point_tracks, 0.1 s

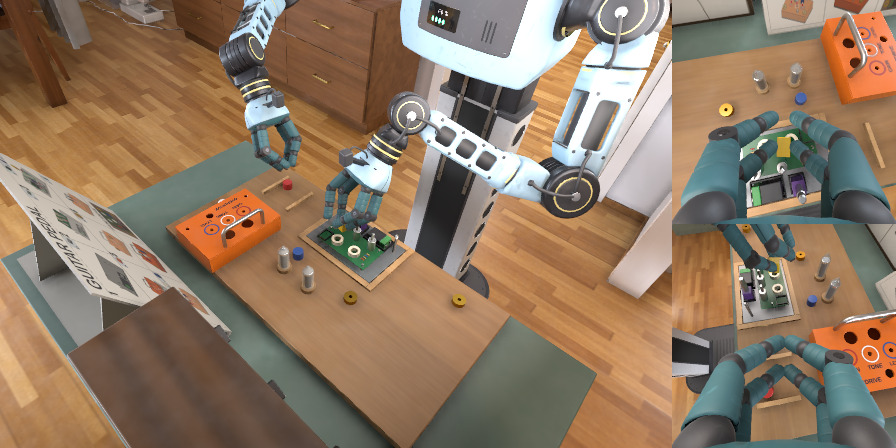R -104 -125 873, 35 92 19, -80 40 -45, 0, tips 19 -6 130, 19 7 130, -19 6 130, -19 -7 130. L 8 -11 790, -51 79 33, -57 -60 56, 10, tips 19 13 131, 19 -13 131, -19 -14 131, -19 14 131. Base. Camera 665, 5 -71 -71
0: (261.4, 104.7, 0.850)
1: (288.0, 160.0, 0.877)
2: (279.7, 163.3, 0.868)
3: (0.019, -0.006, 0.130)
4: (0.019, 0.007, 0.130)
5: (-0.019, 0.006, 0.130)
6: (-0.019, -0.007, 0.130)
10: (374.6, 162.3, 0.751)
11: (334.8, 212.1, 0.798)
12: (344.2, 221.8, 0.782)
13: (0.019, 0.013, 0.131)
14: (0.019, -0.013, 0.131)
15: (-0.019, -0.014, 0.131)
16: (-0.019, 0.014, 0.131)
base: (0.000, 0.000, 0.000)

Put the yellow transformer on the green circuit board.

0: (261.2, 104.6, 0.850)
1: (287.9, 160.0, 0.878)
2: (279.6, 163.2, 0.869)
3: (0.019, -0.005, 0.129)
4: (0.019, 0.004, 0.129)
5: (-0.019, 0.003, 0.129)
6: (-0.019, -0.003, 0.129)
10: (349.4, 160.4, 0.792)
11: (316.6, 213.4, 0.828)
12: (328.4, 221.1, 0.814)
13: (0.019, 0.014, 0.132)
15: (-0.019, -0.010, 0.130)
16: (-0.019, 0.010, 0.130)
